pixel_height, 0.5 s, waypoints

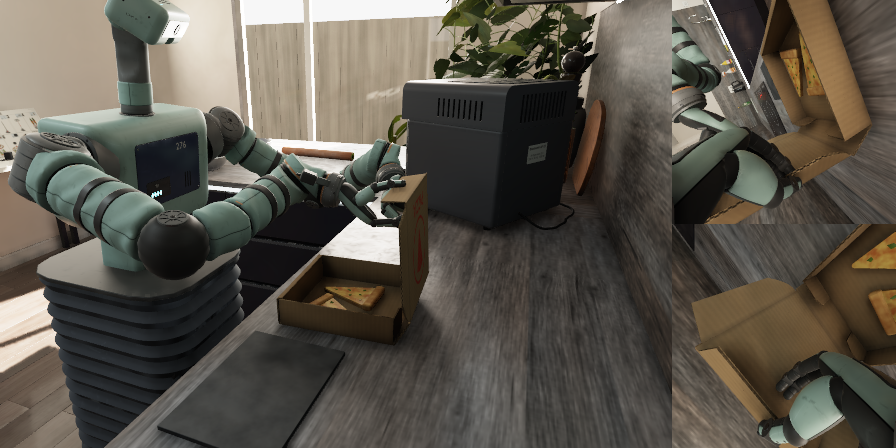R 114 228 755, 90 -38 -21, 36 92 -14, 35, tips 13 16 105, 18 63 105, 3 63 105. L 156 316 862, 68 46 -57, 67 -7 74, 0, tips 16 -35 103, 17 -46 104, 4 -47 104. Base. Camera 456, 0 34 94, 100 1 0

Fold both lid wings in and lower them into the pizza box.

R405205213498500496487t502505498i500500500m500500500 L416223140500500500500t506484492i500505498m499505498 B500500500
